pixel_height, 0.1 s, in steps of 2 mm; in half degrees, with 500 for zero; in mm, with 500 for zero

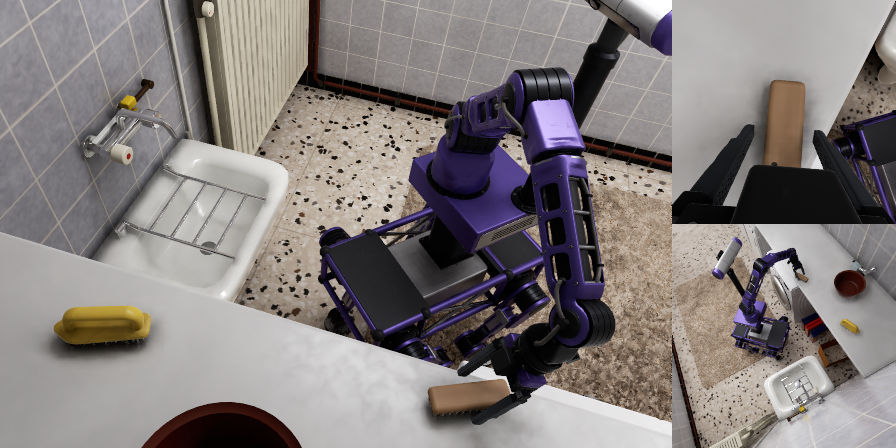R 281 870 361, -41 91 -6, -13 1 99, 72. Camera 1825, 5 77 64, 100 -6 0

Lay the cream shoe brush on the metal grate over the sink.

R468396472500500500500
